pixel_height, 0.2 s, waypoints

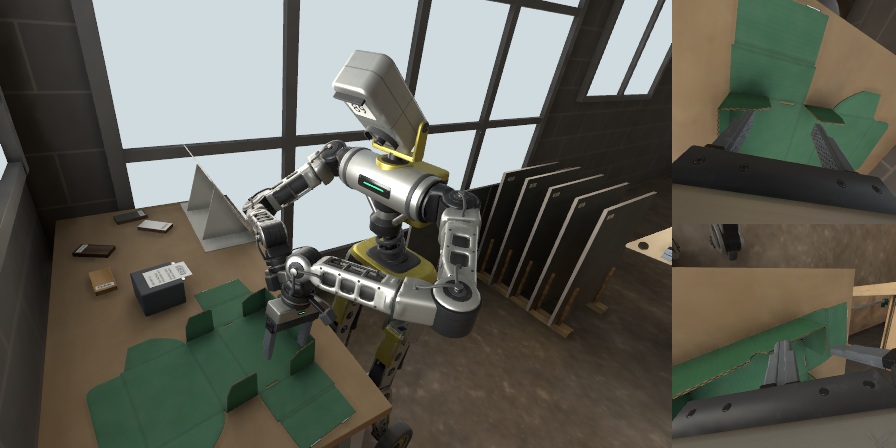R -52 645 686, 30 87 -38, 57 -49 -67, 0. L -59 626 565, -15 98 -12, -75 -19 -63, 80. Base. Camera 736, 4 48 88, 100 -8 0

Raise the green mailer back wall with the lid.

R292317076502500500500 L267354109505500493500 B500500500
